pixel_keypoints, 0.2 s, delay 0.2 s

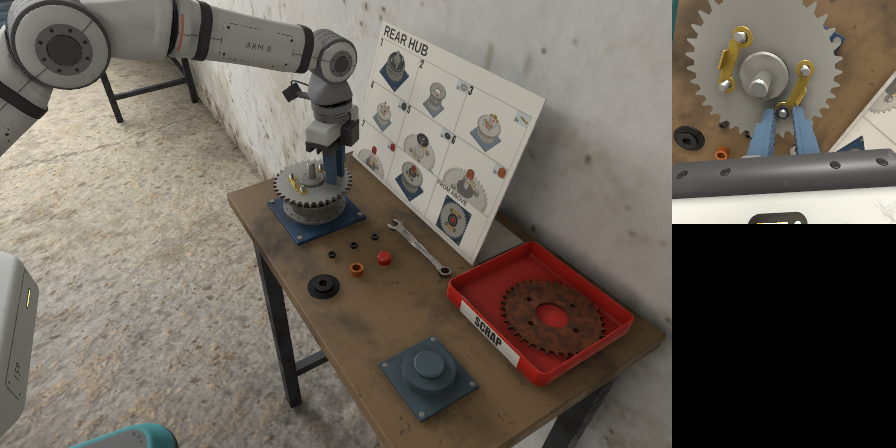R -2 -95 896, 4 76 65, 49 -58 65, 18. Base. Camera 605, -4 -76 -65

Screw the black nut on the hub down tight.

R493339497489427510504423485 B500500500
